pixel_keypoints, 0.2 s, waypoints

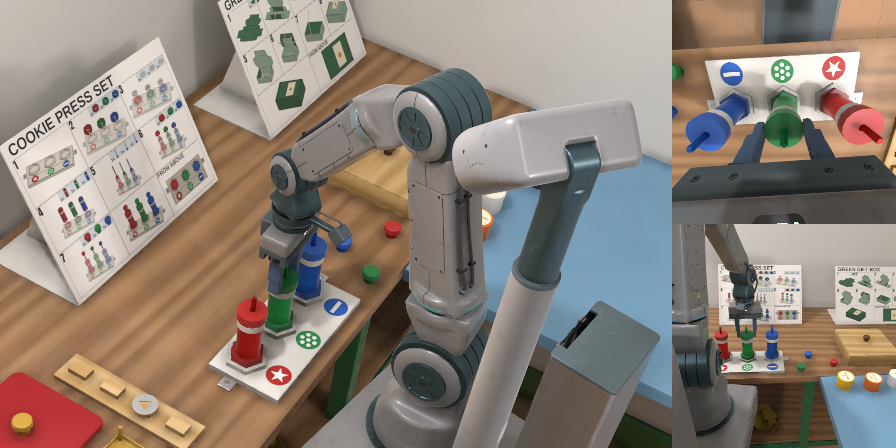R -85 85 1792, -14 74 66, -45 54 -71, 47. Base. Camera 1367, 13 -75 -65

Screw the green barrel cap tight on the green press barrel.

R455494500459556503435599497 B500500500
